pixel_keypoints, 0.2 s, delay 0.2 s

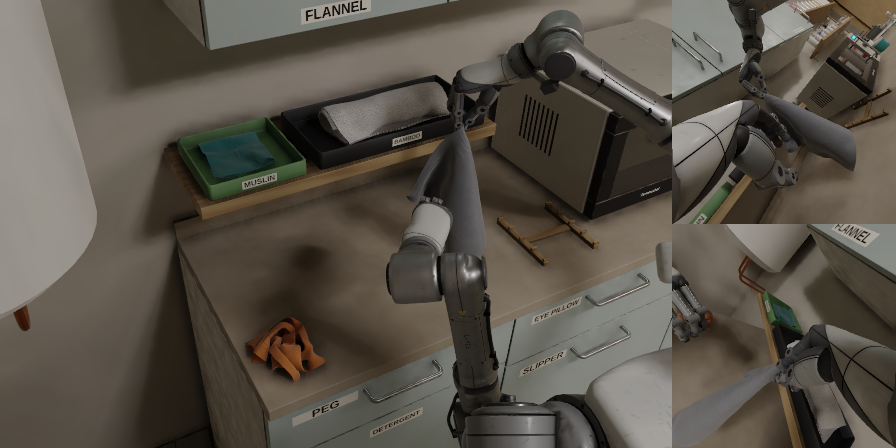R 243 -190 1308, -14 68 72, -98 -22 1, 0, tips 19 52 134, 27 59 137, 7 51 136, -12 51 132. L 167 23 1241, -1 19 98, -34 92 -18, 43, tips 14 -21 134, 25 -80 135, 6 -80 135, -11 -81 132. Base. Camera 996, -1 -80 -61

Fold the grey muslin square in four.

R644271500631351500621348500t505538478i492473487m498488493r500500500 L601499500586544500598492500t500501500i500500500m500500500r500500499 B500500500
